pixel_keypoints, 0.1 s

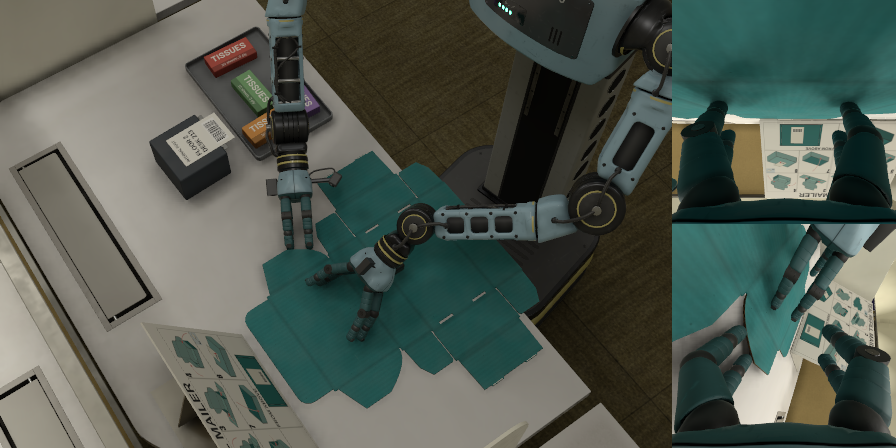R -69 33 1715, 9 99 -10, 2 -10 -99, 78, tips 19 -47 131, 19 48 131, -19 48 131, -19 -46 131. L 2 152 1676, -65 69 32, 57 72 -41, 112, tips 19 67 131, 19 -67 131, -19 -66 131, -19 66 131. Base. Camera 2316, -2 -49 -87

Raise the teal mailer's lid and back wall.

R457442496463539499462534495t500499500i500500500m500500500r500498500 L543560505519663507482588504t504493503i500508502m500500500r500500500 B500500500
